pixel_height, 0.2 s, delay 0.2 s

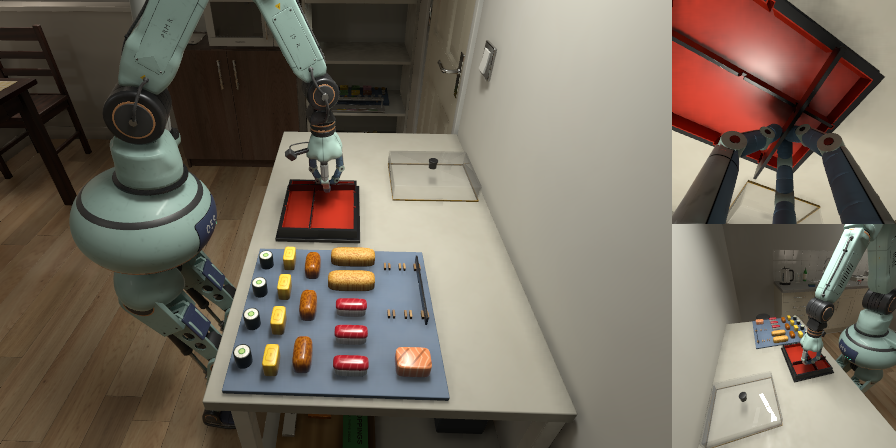R -23 588 914, 5 100 0, 4 0 100, 2, tips 0 -11 147, 6 5 146, -6 5 146. Base. Camera 641, 0 62 79, 100 0 0

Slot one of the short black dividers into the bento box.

R326185050500500501498t500507496i494495496m506495496 B500500500
